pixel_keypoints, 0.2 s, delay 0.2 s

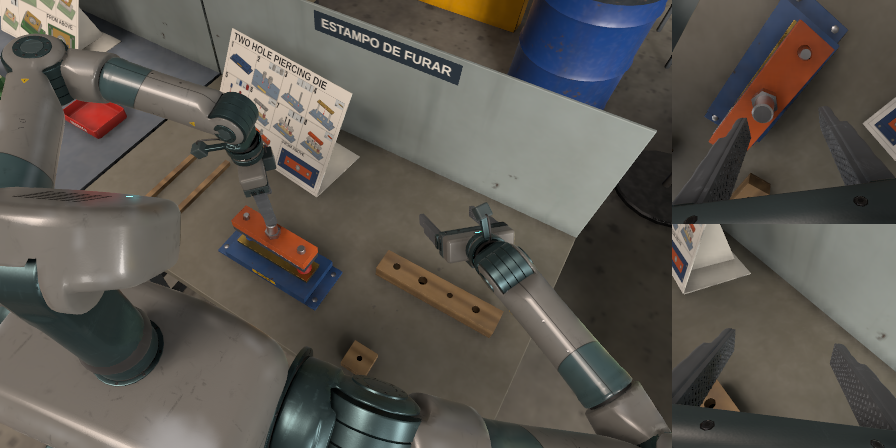R 241 -15 1024, -15 -35 92, 98 -16 10, 100. L -148 -42 1043, 11 54 83, -22 -80 55, 72. Base. Camera 1051, -1 -56 -83

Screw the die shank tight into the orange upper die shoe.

R633518499583493499637480499 L393370533417392532434434525 B500500500
